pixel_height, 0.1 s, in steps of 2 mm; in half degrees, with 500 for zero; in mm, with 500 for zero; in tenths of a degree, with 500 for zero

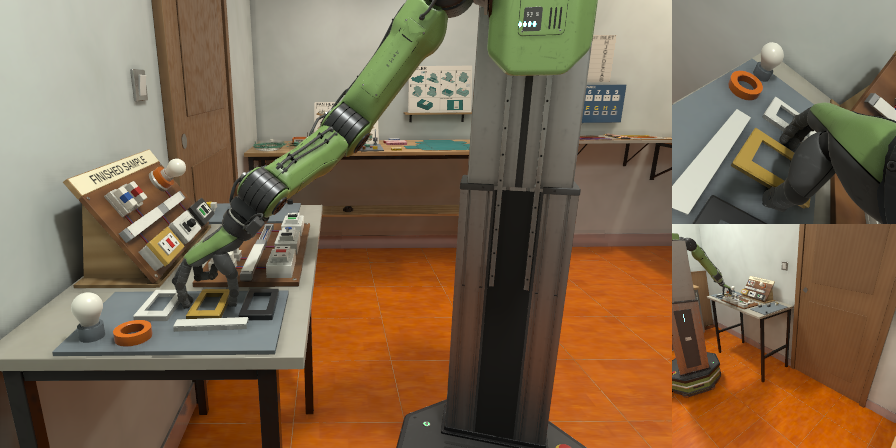R -233 377 804, 0 100 0, -100 0 1, 66, tips 15 6 125, 23 87 125, 6 87 125, -10 40 66. Base. Camera 1200, 0 28 96, 100 1 0

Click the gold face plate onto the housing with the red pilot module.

R209299410500500500491t500508500i500496500m500496500r500500500 B500500500
